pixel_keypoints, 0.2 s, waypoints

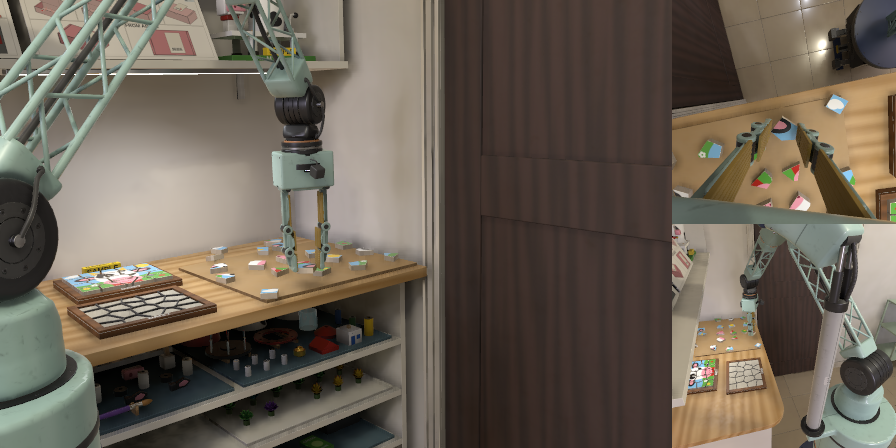R -66 77 1546, 3 98 19, -94 9 -33, 48. Base. Camera 425, -3 -98 -18

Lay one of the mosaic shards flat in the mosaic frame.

R445467487459547476434547497 B500500500
